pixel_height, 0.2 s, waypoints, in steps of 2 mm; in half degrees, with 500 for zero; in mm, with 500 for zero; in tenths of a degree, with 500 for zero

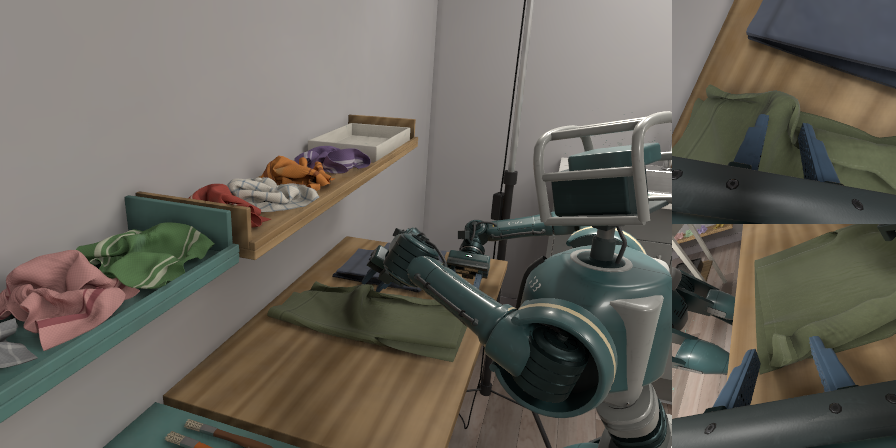R 340 670 1346, -34 53 -78, -92 0 40, 55. L 105 656 1368, -43 76 49, 85 52 -8, 34. Base. Camera 1509, 0 33 94, 100 -1 0

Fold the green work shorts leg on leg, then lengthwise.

R458280429499500500500 L369276441512485486505 B500500500
